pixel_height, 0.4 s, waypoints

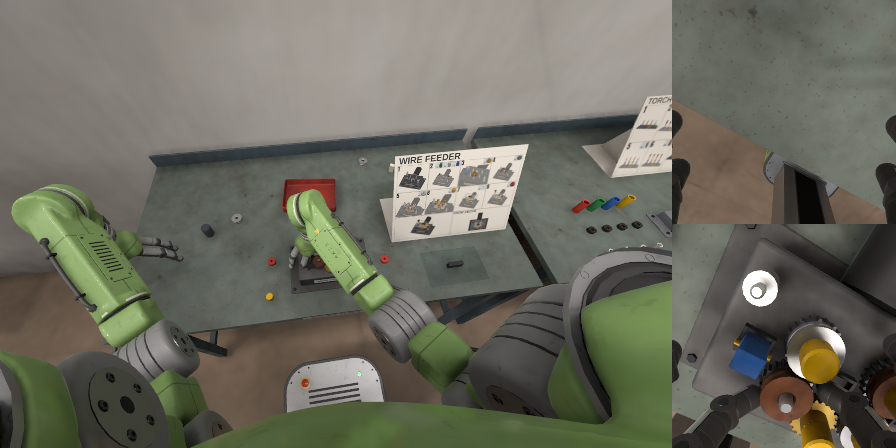R -63 741 344, 0 100 0, 79 0 61, 126, tips 18 -74 146, 18 72 147, -18 31 150, -18 -22 147. L -471 620 254, 0 100 0, 80 0 61, 126, tips 18 74 147, 18 -74 147, -18 -74 147, -18 74 147. Base. Head -8 58. Camera 825, 0 85 53, 100 0 0

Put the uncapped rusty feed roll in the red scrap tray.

R314254093500500500500t500499500i500500500m500489499r500518494 L146268205 B500500500 E499499
